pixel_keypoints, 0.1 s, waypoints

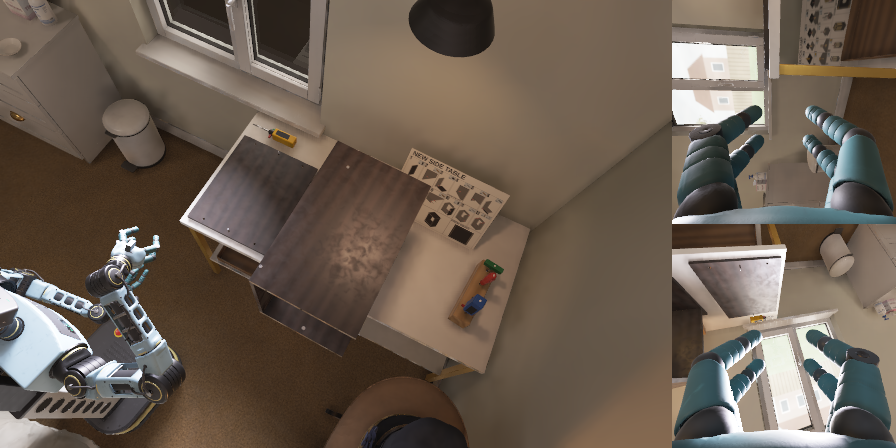R -567 46 1289, 4 -44 90, -90 -40 -16, 45, tips 19 -31 131, 19 30 131, -19 30 131, -19 -30 131. L -787 174 1752, 48 -75 46, -9 47 88, 45, tips 19 30 131, 19 -30 131, -19 -31 131, -19 31 131. Base. Camera 2448, 8 -40 -91

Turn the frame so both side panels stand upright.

R299552503320513494300503486t500500500i500499500m500500500r500501500 L298602485325574486321564480i500499500m500500500r500500500 B500501500
